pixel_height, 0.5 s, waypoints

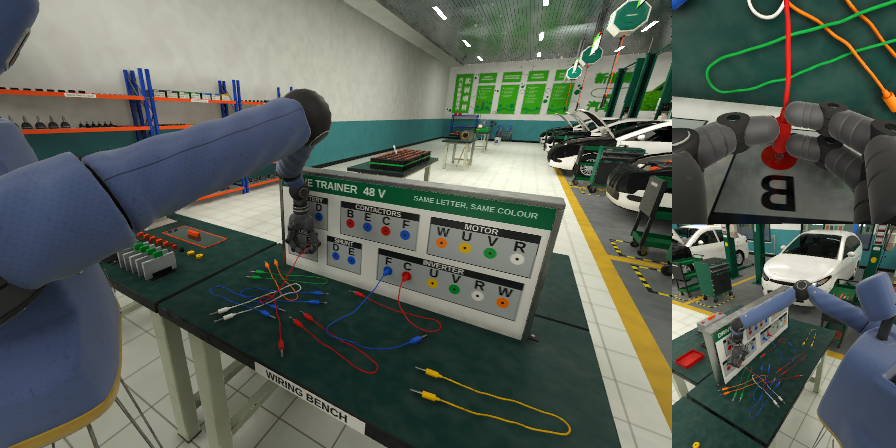R -123 534 1124, 4 100 7, -88 0 48, 4, tips 0 -15 159, 15 10 160, -15 13 161. Base. Camera 642, 0 34 94, 100 -1 0

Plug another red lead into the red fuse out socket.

R306249109500500500496t500521485i500484490m500482490 B500500500
